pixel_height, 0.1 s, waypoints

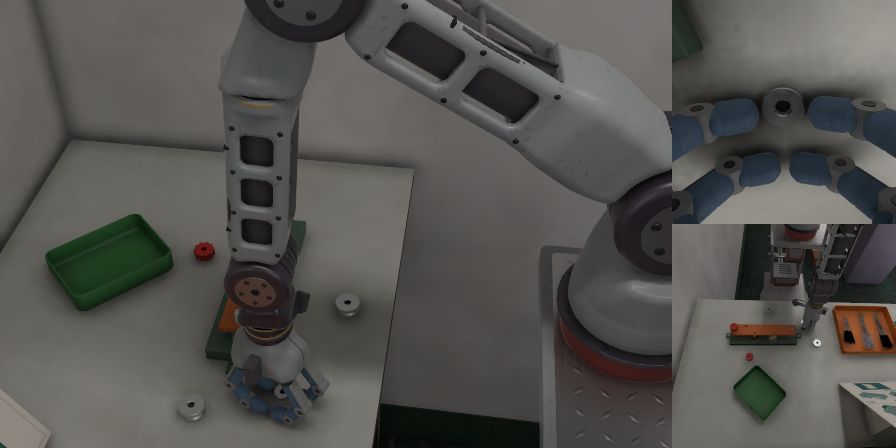R -93 973 729, 1 100 0, 90 -1 -43, 26, tips 18 -21 130, 18 21 131, -18 11 130, -18 -10 130. Base. Camera 972, -1 67 74, 100 2 0

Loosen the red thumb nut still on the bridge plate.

R274390022500519500508t500497501i500505500m500512501r500487500 B500500500
